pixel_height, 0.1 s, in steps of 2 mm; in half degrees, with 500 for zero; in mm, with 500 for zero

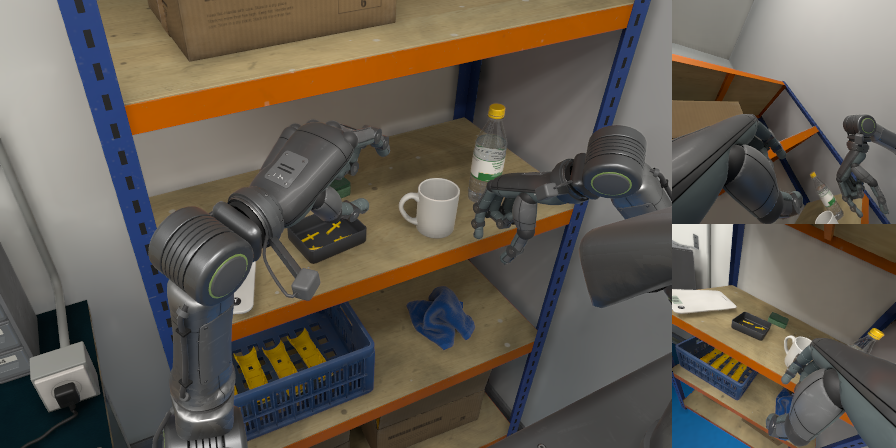R 251 619 738, -21 98 -6, -47 -5 88, 32, tips 18 21 148, 18 90 150, 7 52 89, -12 48 79, -25 47 71. L 34 390 592, 53 57 63, -35 82 -44, 35, tips 18 -19 148, 18 -92 149, 7 -52 89, -12 -48 79, -25 -46 71. Camera 1682, -1 62 79, 100 2 0

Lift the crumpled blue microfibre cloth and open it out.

R491248525t500500500i500500500m501500500r500500500l500500500 L369185639500500500499t500500500i500500500m500500500r500499500l501500500
